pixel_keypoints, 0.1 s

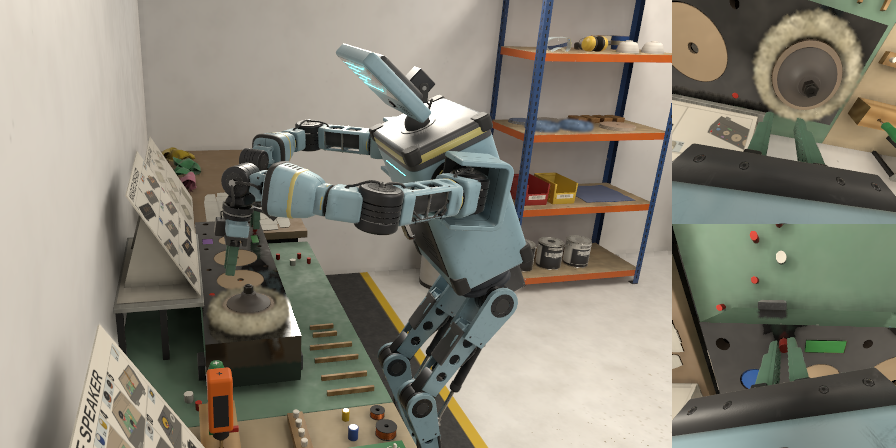R -257 1 1968, -3 94 34, 48 31 -82, 12. L -244 98 1425, -18 94 29, 24 33 -91, 30. Base. Camera 835, 3 -94 -34

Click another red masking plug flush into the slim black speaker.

R418449502418502499420504504 L400489500 B500500500
